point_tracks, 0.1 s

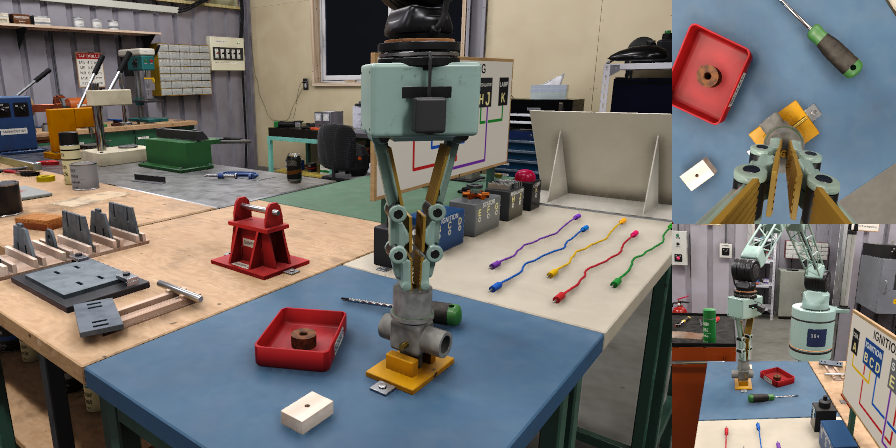R 94 55 672, 1 97 25, 100 -4 9, 7. Camera 359, -1 -97 -25
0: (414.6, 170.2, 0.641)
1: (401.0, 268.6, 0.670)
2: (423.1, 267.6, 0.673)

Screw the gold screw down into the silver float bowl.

0: (414.1, 170.2, 0.641)
1: (401.7, 267.4, 0.675)
2: (422.5, 269.0, 0.668)
